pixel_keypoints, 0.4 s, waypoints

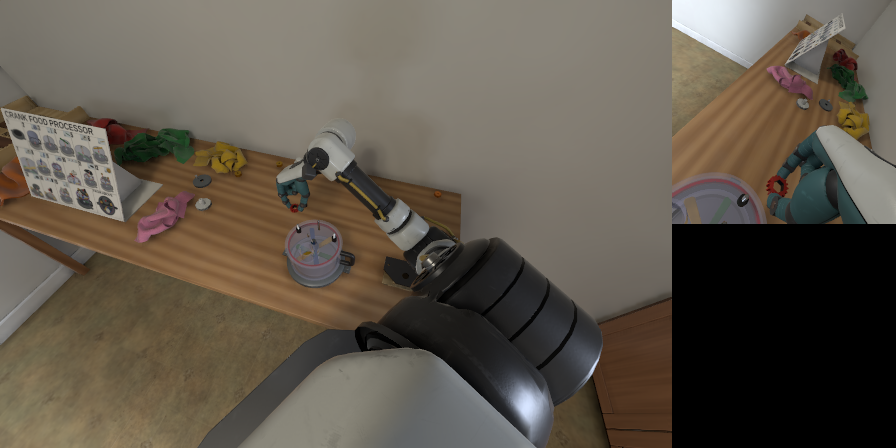R -111 -49 676, -4 74 67, -94 -25 22, 9, tips 15 29 124, 15 61 125, 7 46 63, -10 43 56, -22 42 51. Base. Head -43 53. Camera 690, 0 -60 -80

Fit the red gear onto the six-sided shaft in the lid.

R468443464477502470470502461t501510498i501491497m500499501r500499500l501499500 E501500
